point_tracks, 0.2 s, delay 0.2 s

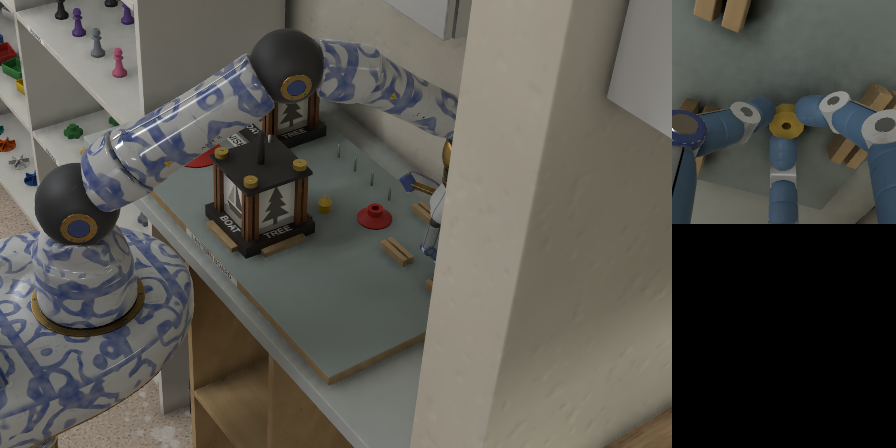R 183 57 1784, -5 79 62, 88 -25 39, 16, tips 0 -15 146, 14 8 146, -14 8 146. Base. Camera 1173, 5 -78 -62
0: (458.4, 198.7, 1.711)
1: (440.1, 262.0, 1.777)
2: (459.0, 256.0, 1.791)
3: (0.000, -0.015, 0.146)
4: (0.014, 0.008, 0.146)
5: (-0.014, 0.008, 0.146)
base: (0.000, 0.000, 0.000)

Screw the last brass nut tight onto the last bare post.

0: (439.3, 177.5, 1.706)
1: (427.1, 241.5, 1.774)
2: (435.5, 235.9, 1.786)
3: (0.000, -0.006, 0.142)
4: (0.002, 0.002, 0.140)
5: (-0.002, 0.002, 0.140)
